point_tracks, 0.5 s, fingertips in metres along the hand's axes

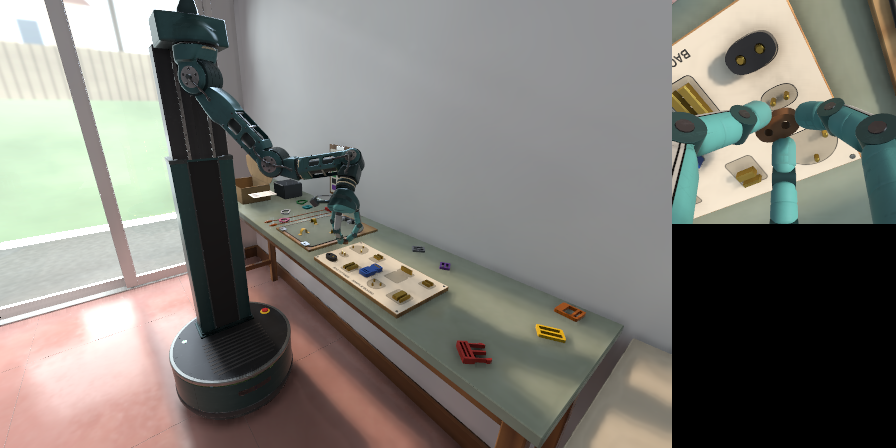R 22 43 972, -1 94 35, 39 -32 87, 21, tips 0 -19 152, 16 9 152, -16 9 153. Base. Camera 463, 0 -93 -36
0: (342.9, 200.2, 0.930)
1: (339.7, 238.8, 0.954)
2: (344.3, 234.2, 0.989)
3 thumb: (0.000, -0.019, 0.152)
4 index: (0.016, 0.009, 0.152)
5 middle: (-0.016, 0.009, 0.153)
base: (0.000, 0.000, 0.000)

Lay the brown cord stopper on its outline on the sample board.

0: (342.4, 205.4, 0.938)
1: (340.6, 242.8, 0.967)
2: (343.5, 239.8, 0.990)
3 thumb: (0.000, -0.015, 0.150)
4 index: (0.013, 0.007, 0.151)
5 middle: (-0.012, 0.004, 0.149)
